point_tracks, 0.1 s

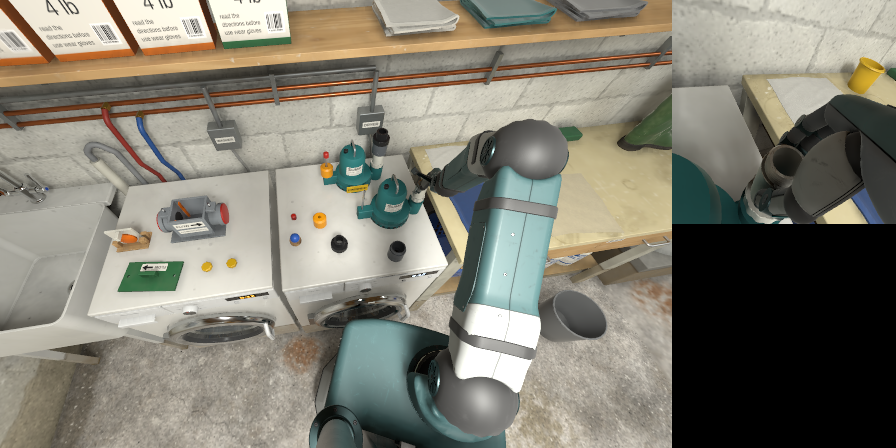R 309 -136 959, -29 29 91, 64 -65 41, 35, tips 15 22 124, 21 71 125, 4 72 125. Base. Head 15 58. Camera 879, 0 -53 -85
0: (441.6, 170.1, 0.850)
1: (416.0, 190.2, 0.948)
2: (423.6, 181.4, 0.971)
3: (0.015, 0.022, 0.124)
4: (0.021, 0.071, 0.125)
5: (0.004, 0.072, 0.125)
base: (0.000, 0.000, 0.000)
head: (0.262, 1.012)

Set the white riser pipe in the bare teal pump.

0: (441.3, 170.8, 0.852)
1: (415.4, 191.4, 0.949)
2: (423.8, 181.6, 0.974)
3: (0.015, 0.018, 0.124)
4: (0.021, 0.075, 0.125)
5: (0.004, 0.076, 0.125)
head: (0.260, 1.010)
